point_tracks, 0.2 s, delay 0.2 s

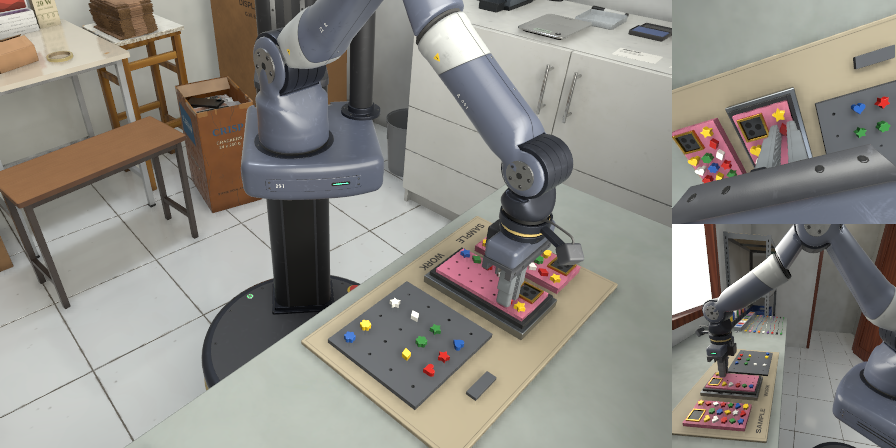R 262 107 864, 1 81 58, -71 42 -56, 12. Base. Camera 1470, -1 -81 -59
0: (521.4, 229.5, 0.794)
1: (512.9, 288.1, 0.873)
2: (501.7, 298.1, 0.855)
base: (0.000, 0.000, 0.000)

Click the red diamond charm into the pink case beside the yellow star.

0: (522.8, 228.9, 0.794)
1: (515.8, 285.0, 0.877)
2: (499.2, 299.7, 0.851)
